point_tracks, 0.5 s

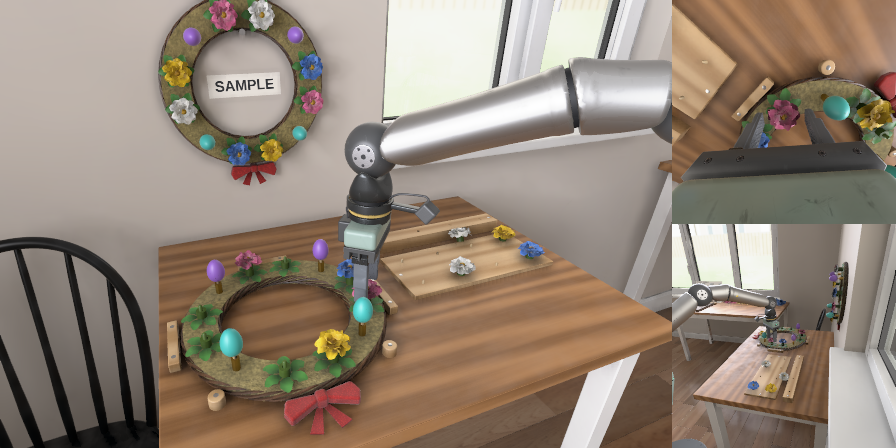R 50 97 673, 0 90 44, -32 42 -85, 58. Base. Camera 454, 0 -89 -45
0: (368.4, 215.8, 0.620)
1: (371.4, 269.7, 0.707)
2: (359.1, 295.7, 0.640)
base: (0.000, 0.000, 0.000)

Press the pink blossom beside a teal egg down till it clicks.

0: (369.0, 204.2, 0.613)
1: (372.0, 260.2, 0.699)
2: (359.7, 285.4, 0.632)
